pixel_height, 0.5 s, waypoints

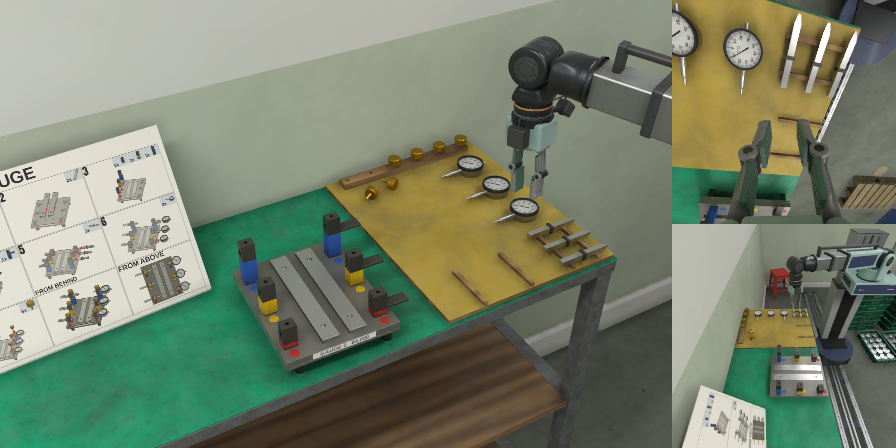R 316 787 1146, 3 100 -9, 67 -9 -73, 28. Base. Camera 926, -2 60 80, 100 3 0

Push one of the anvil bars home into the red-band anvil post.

R545208074510530502500 B500500500
